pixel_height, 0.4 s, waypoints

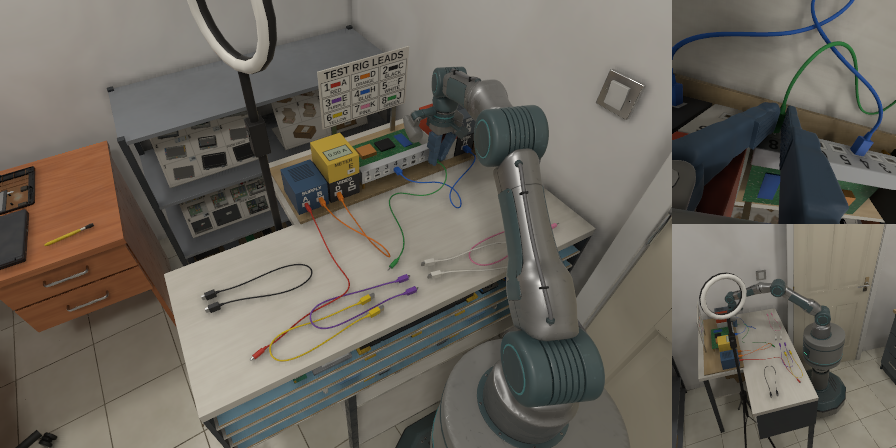R 249 812 1008, -5 100 -2, -90 -5 -44, 8. Base. Camera 873, -4 73 68, 100 6 0

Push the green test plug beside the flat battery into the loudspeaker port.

R433158061500500500509 B500500500
